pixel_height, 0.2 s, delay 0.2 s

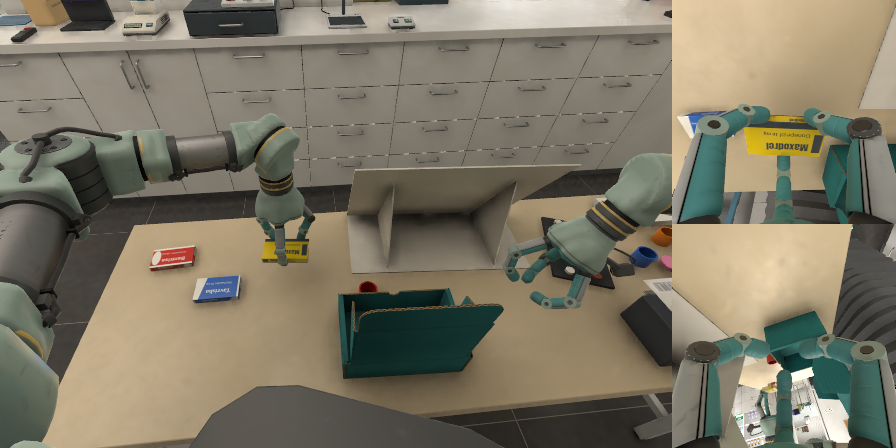R 324 484 321, -49 86 -11, -57 -42 -71, 36, tips 0 -26 133, 23 13 132, -22 13 132. L -108 529 460, 0 100 -4, 85 2 53, 58, tips 0 34 145, 28 -10 144, -40 -24 147. Base. Camera 623, 0 72 70, 100 0 0

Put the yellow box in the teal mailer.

R521285139500500500501t500499500i500500500m500500500 L325257117500500500485t500495499i491497498m522515494 B500500500
